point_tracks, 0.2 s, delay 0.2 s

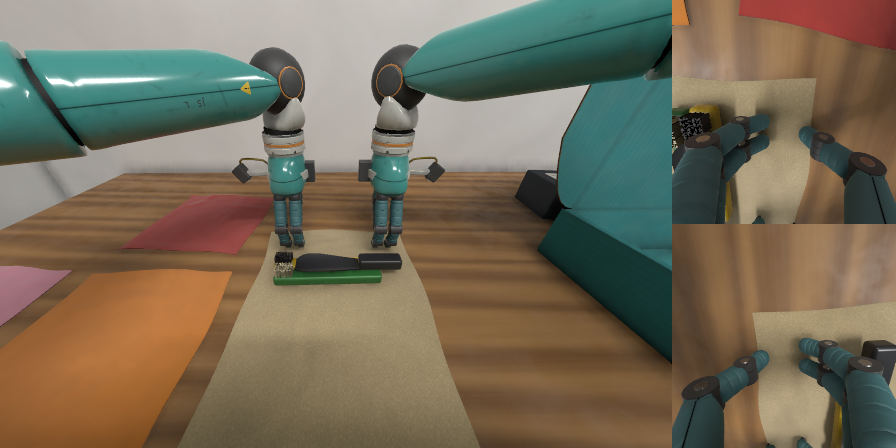R 81 15 412, 0 83 55, 1 55 -83, 29, tips 0 -24 146, 12 23 147, -12 22 147. L -74 15 416, 1 84 55, -1 -55 84, 29, tips 0 24 145, 12 -22 147, -12 -22 147. Base. Head 0 33. Camera 1059, 0 -84 -55
0: (387.5, 167.7, 0.346)
1: (376.7, 223.6, 0.433)
2: (381.3, 239.1, 0.392)
3: (0.000, -0.024, 0.146)
4: (0.012, 0.023, 0.147)
5: (-0.012, 0.022, 0.147)
10: (286.9, 168.5, 0.350)
11: (296.6, 224.0, 0.436)
12: (293.0, 239.2, 0.395)
13: (0.000, 0.024, 0.145)
14: (0.012, -0.022, 0.147)
15: (-0.012, -0.022, 0.147)
base: (0.000, 0.000, 0.000)
head: (0.001, 0.578)

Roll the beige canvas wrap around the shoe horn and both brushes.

0: (387.2, 169.5, 0.348)
1: (376.6, 224.9, 0.434)
2: (381.1, 240.4, 0.393)
4: (0.012, 0.022, 0.147)
10: (287.1, 170.4, 0.352)
11: (296.8, 225.3, 0.438)
12: (293.1, 240.7, 0.397)
13: (0.000, 0.024, 0.146)
14: (0.012, -0.023, 0.147)
15: (-0.012, -0.023, 0.147)
head: (0.003, 0.577)
